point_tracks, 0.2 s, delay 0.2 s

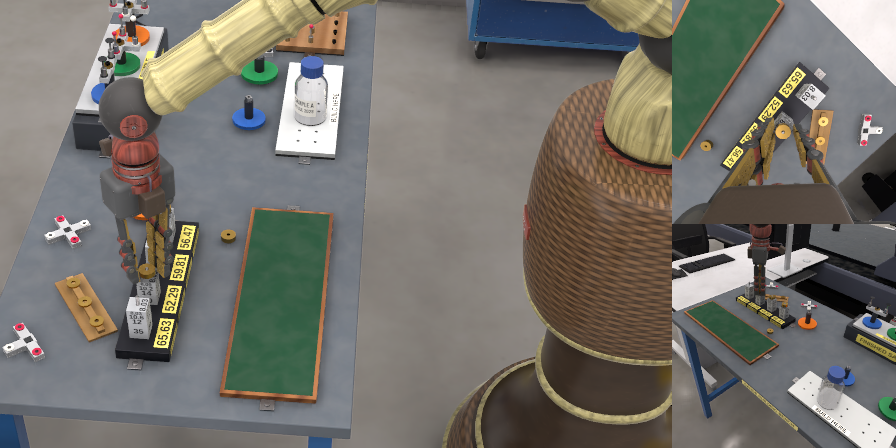R -278 59 1637, -4 75 66, -79 38 -48, 30. Camera 1231, 4 -75 -66
0: (138.7, 200.5, 1.558)
1: (159.5, 256.3, 1.650)
2: (129.4, 270.0, 1.625)

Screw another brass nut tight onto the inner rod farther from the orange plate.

0: (139.2, 200.7, 1.557)
1: (147.0, 255.5, 1.649)
2: (143.4, 270.9, 1.624)
